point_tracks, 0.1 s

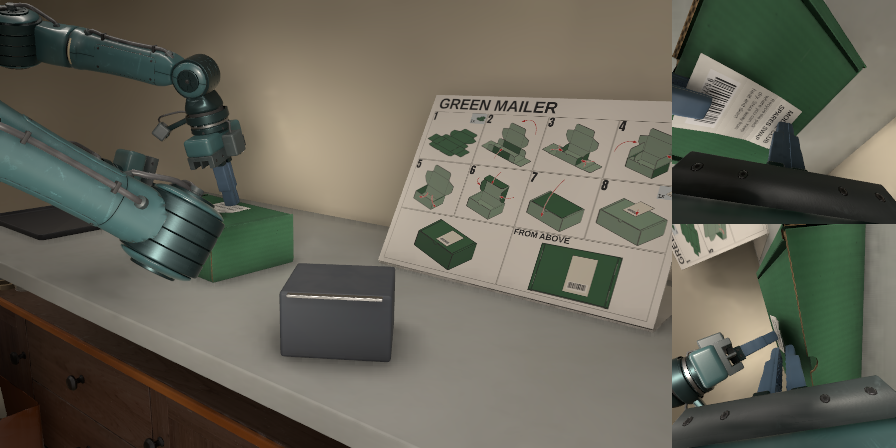R -244 -33 1007, 65 18 74, -25 97 -2, 7. L -178 -45 1079, 20 90 39, 32 -43 84, 0. Base. Camera 1159, 0 -97 -23
0: (112.7, 185.2, 0.918)
1: (183.7, 194.2, 1.007)
2: (179.4, 210.7, 1.006)
10: (210.7, 129.2, 1.032)
11: (232.7, 194.5, 1.087)
12: (227.3, 199.1, 1.070)
base: (0.000, 0.000, 0.000)

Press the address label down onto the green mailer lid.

0: (104.7, 183.5, 0.909)
1: (177.7, 190.0, 0.998)
2: (171.8, 212.2, 0.997)
10: (211.1, 133.6, 1.035)
11: (233.1, 198.5, 1.090)
12: (227.6, 203.2, 1.073)
